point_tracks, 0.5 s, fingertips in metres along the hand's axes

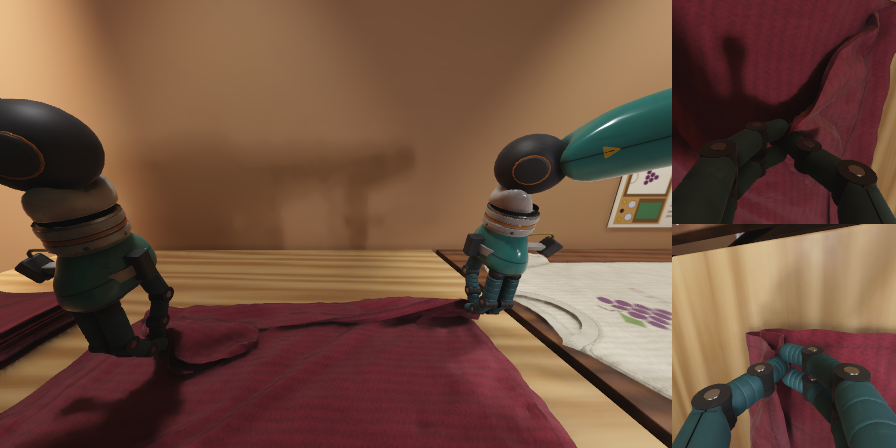R 241 134 386, 0 89 46, -1 46 -89, 0, tips 0 -6 146, 12 5 148, -12 5 147. L -238 147 290, 1 89 46, 0 -46 89, 0, tips 0 7 146, 12 -5 148, -12 -4 147. Base. Head 0 14. Camera 287, 0 -97 -24
0: (498.0, 242.0, 0.331)
1: (471.8, 296.6, 0.395)
2: (478.1, 305.6, 0.377)
3 thumb: (0.000, -0.006, 0.146)
4 index: (0.012, 0.005, 0.148)
5 middle: (-0.012, 0.005, 0.147)
10: (106.9, 261.5, 0.235)
11: (156.3, 329.6, 0.299)
12: (145.0, 343.7, 0.281)
13 thumb: (0.000, 0.007, 0.146)
14 index: (0.012, -0.005, 0.148)
15 middle: (-0.012, -0.004, 0.147)
base: (0.000, 0.000, 0.000)
head: (0.001, 0.244)

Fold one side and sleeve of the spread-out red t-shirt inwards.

0: (520.3, 269.3, 0.290)
1: (483.0, 317.4, 0.365)
2: (489.9, 329.1, 0.349)
3 thumb: (0.000, 0.023, 0.128)
4 index: (0.012, -0.019, 0.134)
5 middle: (-0.012, -0.018, 0.135)
10: (44.3, 323.9, 0.183)
11: (129.7, 375.5, 0.259)
12: (115.6, 396.2, 0.243)
13 thumb: (0.000, -0.023, 0.128)
14 index: (0.012, 0.020, 0.134)
15 middle: (-0.012, 0.016, 0.136)
head: (0.001, 0.241)
